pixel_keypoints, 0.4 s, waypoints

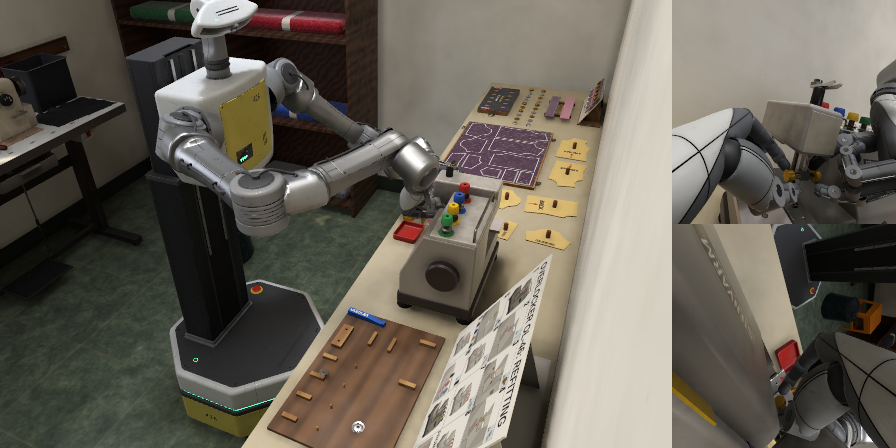R 247 -27 1360, 74 23 63, -67 27 69, 8, tips 16 33 134, 16 68 135, 7 46 76, -11 43 69. L 273 -55 1403, -15 86 -48, -78 19 59, 8, tips 16 -34 134, 17 -68 136, 7 -47 77, -11 -44 70. Base. Camera 894, -4 -83 -55

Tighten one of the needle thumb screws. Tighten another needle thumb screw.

R564466506605479498594486503t500500500i500500500m499501504r500500502 L612407497604467498611465502t501500500i500500500m499500503r500501501 B500500500
